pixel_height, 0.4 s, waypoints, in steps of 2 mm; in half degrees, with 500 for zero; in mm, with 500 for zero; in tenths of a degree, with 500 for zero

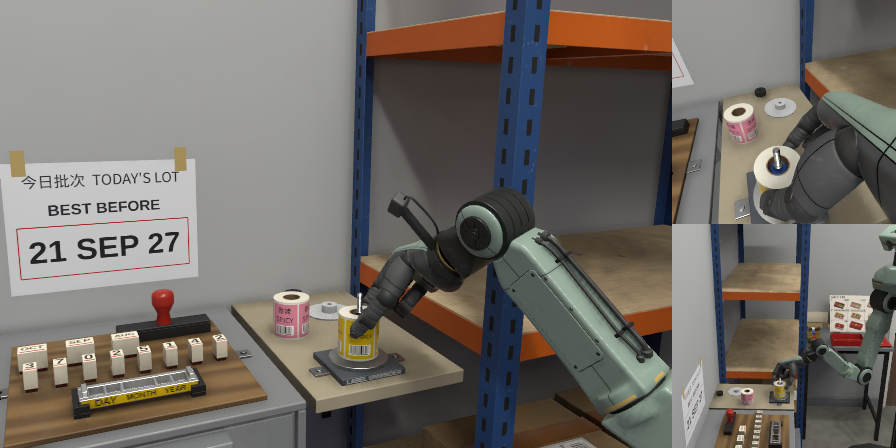R 45 315 844, -62 78 8, 13 1 99, 34, tips 20 19 149, 20 90 150, 8 54 76, -14 51 68. Base. Camera 1270, 0 21 98, 100 -2 0

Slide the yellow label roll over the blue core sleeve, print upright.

R362315478500503500503t500498500i500502500m500499501r500499500 B500500500
